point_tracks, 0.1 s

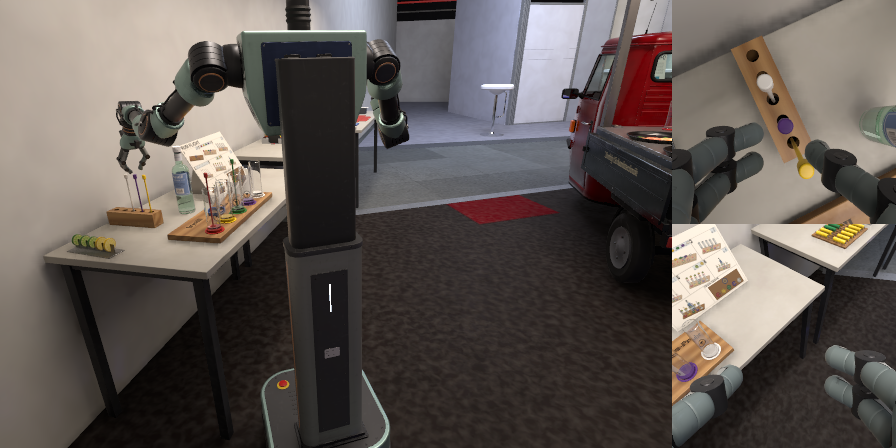R 4 -541 1671, -37 35 86, 87 -21 46, 57, tips 0 -38 145, 12 37 146, -12 36 146. L -798 -223 1599, -21 81 55, 66 -30 69, 29, tips 0 23 145, 12 -22 146, -12 -22 147. Base. Camera 1430, -2 -93 -38
0: (347.4, 72.8, 1.568)
1: (327.8, 92.8, 1.653)
2: (344.0, 91.7, 1.689)
3: (0.000, -0.038, 0.145)
4: (0.012, 0.037, 0.146)
5: (-0.012, 0.036, 0.146)
10: (131.4, 138.7, 1.533)
11: (139.6, 165.4, 1.616)
12: (127.3, 167.9, 1.582)
13: (0.000, 0.023, 0.145)
14: (0.012, -0.022, 0.146)
15: (-0.012, -0.022, 0.147)
base: (0.000, 0.000, 0.000)

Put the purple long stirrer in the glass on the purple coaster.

5: (-0.012, 0.037, 0.146)
10: (132.5, 142.4, 1.542)
11: (140.1, 168.7, 1.625)
12: (128.2, 171.4, 1.590)
15: (-0.012, -0.021, 0.146)
